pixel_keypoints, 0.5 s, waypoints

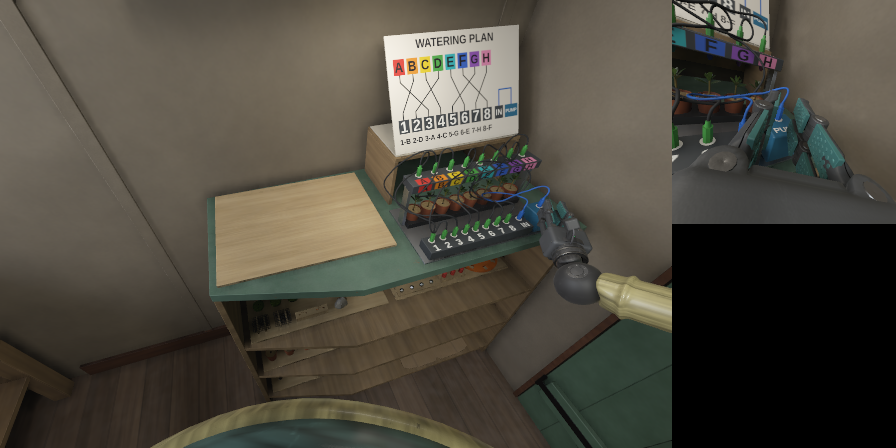R 564 -32 788, 25 -67 69, 97 18 -18, 21. Base. Camera 1509, 0 -72 -70

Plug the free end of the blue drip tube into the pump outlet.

R758551355703488373753490378 B500500500
